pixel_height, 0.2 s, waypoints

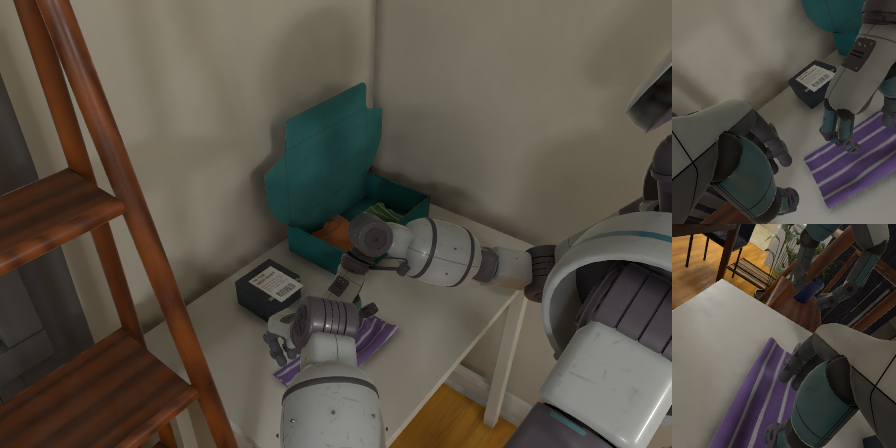R -11 946 871, -2 100 -2, -71 -3 -70, 57, tips 21 19 153, 30 97 155, 6 97 155. L -90 856 734, -2 100 4, 66 5 -75, 29, tips 21 -33 153, 30 -83 155, 5 -83 154. Base. Camera 999, -1 58 81, 100 1 0

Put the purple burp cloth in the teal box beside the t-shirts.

R336344040500500500503t500498500i500501500m500501500 L295361143500500500499t500500500i500501500m500500500 B500500500
